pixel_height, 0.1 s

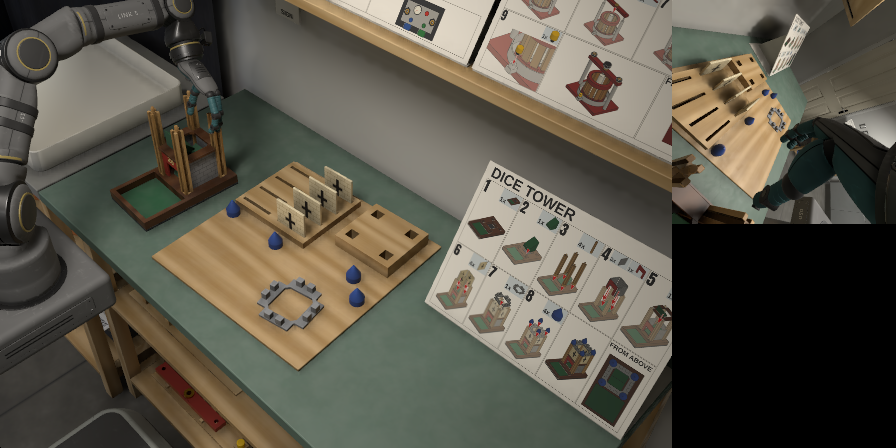R -269 887 1270, -18 97 -17, 67 -1 -75, 70, tips 12 -2 105, 20 80 106, 5 80 105. Base. Camera 1119, 0 68 73, 100 0 0

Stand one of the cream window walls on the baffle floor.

R202118232500500500501t500500500i500500500m500500500 B500447499
